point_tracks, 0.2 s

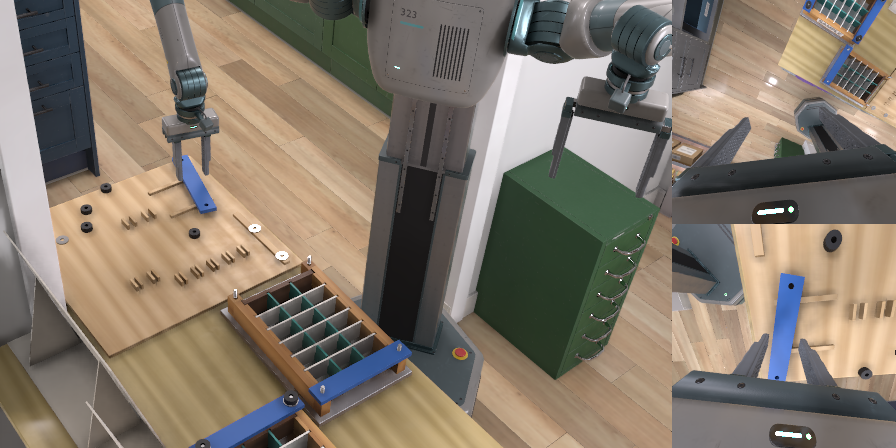R -359 -130 2279, -7 76 65, -90 23 -37, 56. L 422 -74 1473, -7 76 65, -96 -24 17, 128. Base. Camera 2320, 7 -76 -65
0: (190.0, 131.4, 2.201)
1: (206.0, 167.8, 2.293)
2: (176.8, 174.1, 2.265)
10: (616.3, 115.3, 1.395)
11: (550.6, 166.9, 1.486)
12: (642.6, 187.7, 1.461)
base: (0.000, 0.000, 0.000)

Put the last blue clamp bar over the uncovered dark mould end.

0: (190.0, 131.1, 2.202)
1: (206.2, 167.5, 2.294)
2: (177.0, 173.8, 2.266)
10: (616.9, 114.8, 1.396)
11: (551.1, 166.3, 1.486)
12: (643.0, 187.2, 1.461)
